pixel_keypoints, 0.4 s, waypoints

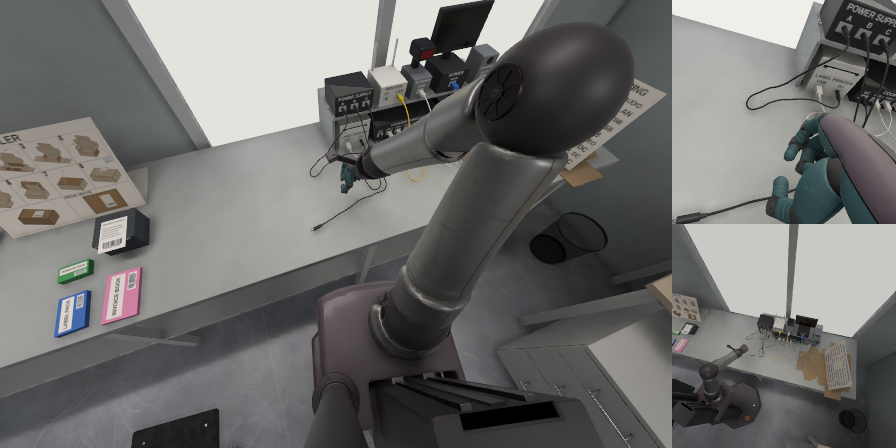R 20 -123 769, -29 55 78, -3 -82 57, 9, tips 18 30 106, 18 65 108, 6 43 74, -10 40 66, -22 39 60. Base. Head -6 61. Camera 750, 0 -49 -87

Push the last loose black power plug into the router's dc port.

R497446553491492542485479541t500500500i500500500m500500500r499500500l500500500 B500500500
